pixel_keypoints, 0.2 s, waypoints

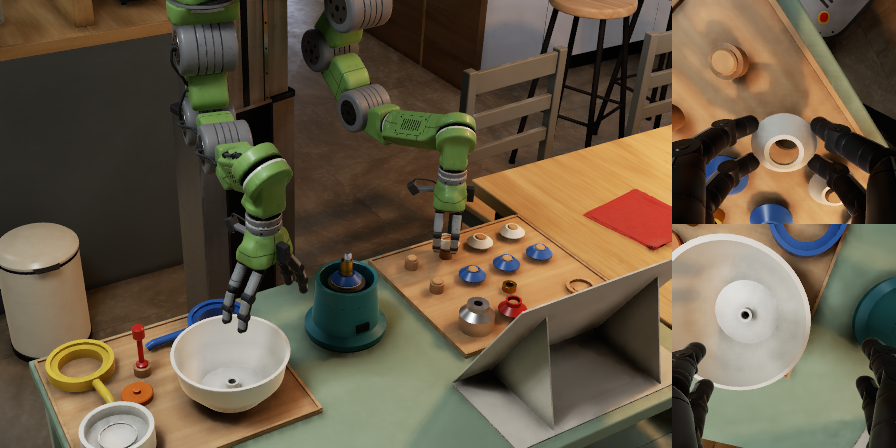R -119 132 1603, -2 85 53, 66 -39 64, 126, tips 18 -74 147, 18 74 147, -18 74 147, -18 -74 147. L 237 34 2017, -2 85 52, 16 -51 84, 42, tips 19 29 146, 18 -29 146, -18 -29 146, -18 29 146. Base. Camera 1144, 2 -85 -53

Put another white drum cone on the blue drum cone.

Rr500500500 L607443486603507484601525490t500495499i500507499m500507499r500493499 B500500500
